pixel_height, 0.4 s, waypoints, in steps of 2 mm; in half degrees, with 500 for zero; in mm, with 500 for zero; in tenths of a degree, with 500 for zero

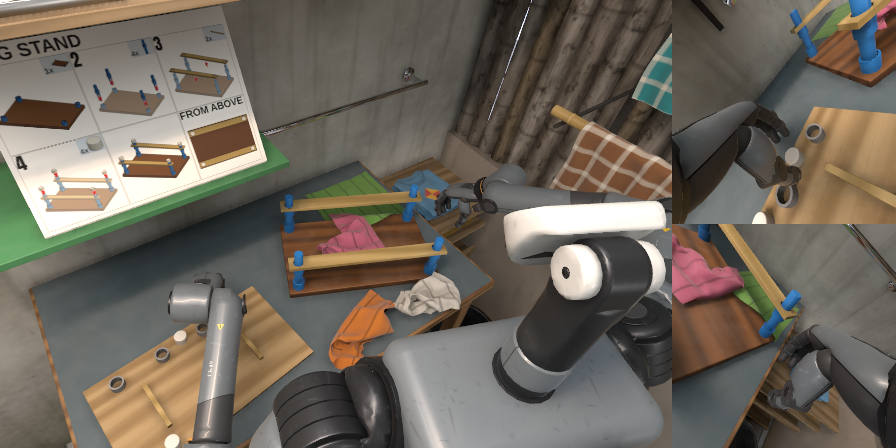R 379 854 891, 0 100 0, -63 0 78, 46, tips 17 16 123, 26 78 124, 6 78 124, -15 78 121. L -221 883 587, -1 100 8, 13 8 -99, 50, tips 17 -14 124, 27 -80 125, 6 -80 125, -16 -80 121. Base. Camera 1730, 5 71 70, 100 -7 0

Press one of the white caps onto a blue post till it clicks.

R449216438500500500499t500500500i500501500m500500500r500500500 L217310412500499500500t500500500i500500500m500500500r500500500 B500500500
